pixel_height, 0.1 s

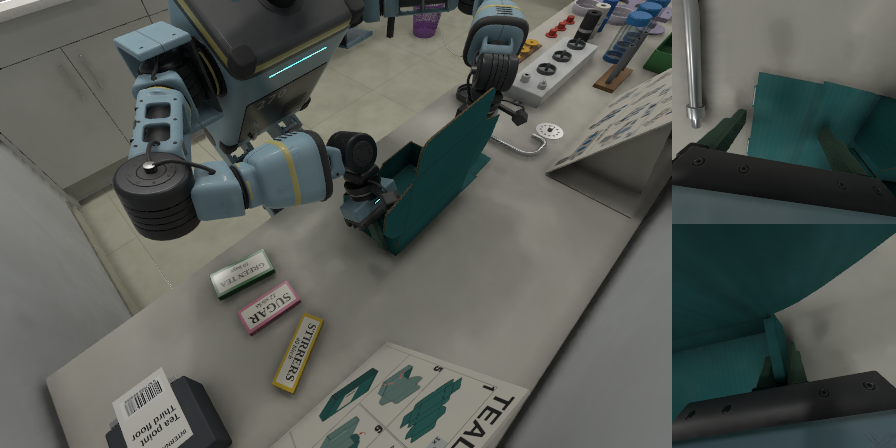R 73 575 369, 32 89 -33, -71 -1 -70, 9. L 296 578 631, -4 100 -2, -71 -4 -70, 100. Base. Camera 595, -4 81 58, 100 5 0

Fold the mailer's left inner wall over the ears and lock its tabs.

R384244004497500497491 L462154010500500500500 B500500500
